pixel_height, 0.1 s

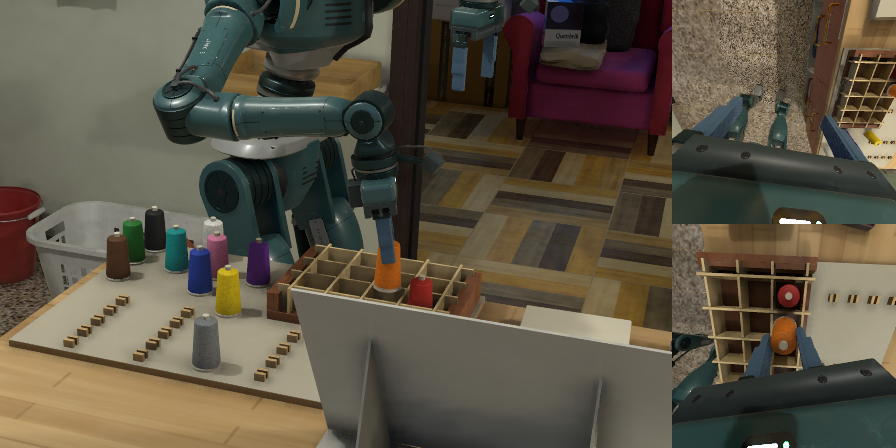R 98 633 1540, 18 98 -1, -5 0 -100, 33. L 250 448 1880, 0 100 0, -51 0 -86, 110. Base. Camera 772, 1 36 93, 100 -3 0

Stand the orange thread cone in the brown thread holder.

R385250137500500500467 L472076323 B500500500
